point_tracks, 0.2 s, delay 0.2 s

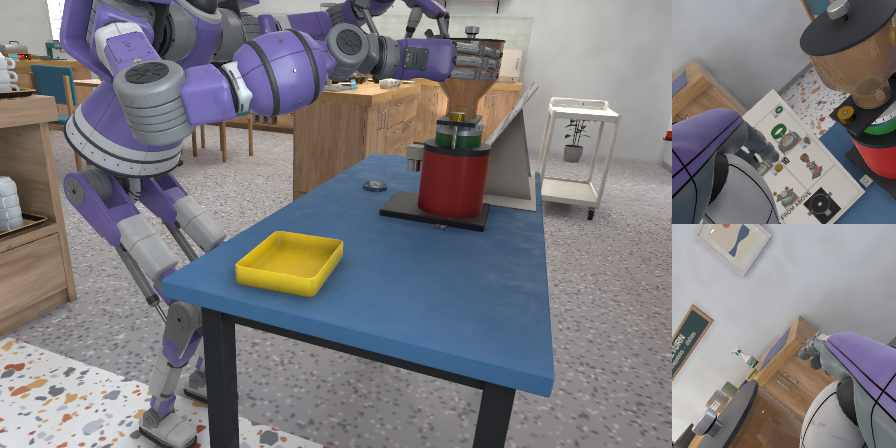R 207 -297 839, 57 -19 80, 82 23 -53, 96, tips 15 -36 106, 21 130 107, 4 130 108, -13 131 104. L 209 -400 1098, -4 94 35, -83 -22 50, 72, tips 15 12 123, 16 -105 124, 6 -44 78, -10 -40 74. Base. Camera 1057, 4 -94 -34
0: (422.9, 49.5, 0.744)
1: (421.6, 54.8, 0.870)
2: (483.5, 57.6, 0.809)
3: (0.015, -0.036, 0.106)
4: (0.021, 0.130, 0.107)
5: (0.004, 0.130, 0.108)
6: (-0.013, 0.131, 0.104)
10: (430.7, -5.8, 1.057)
11: (406.9, 50.4, 1.121)
12: (443.6, 52.0, 1.075)
13: (0.015, 0.012, 0.123)
14: (0.016, -0.105, 0.124)
15: (0.006, -0.044, 0.078)
16: (-0.010, -0.040, 0.074)
base: (0.000, 0.000, 0.000)

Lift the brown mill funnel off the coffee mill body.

0: (424.4, 49.5, 0.750)
1: (422.9, 54.8, 0.876)
2: (484.4, 57.7, 0.815)
3: (0.014, -0.036, 0.107)
6: (-0.013, 0.130, 0.105)
14: (0.015, -0.106, 0.124)
15: (0.006, -0.044, 0.075)
16: (-0.010, -0.040, 0.066)
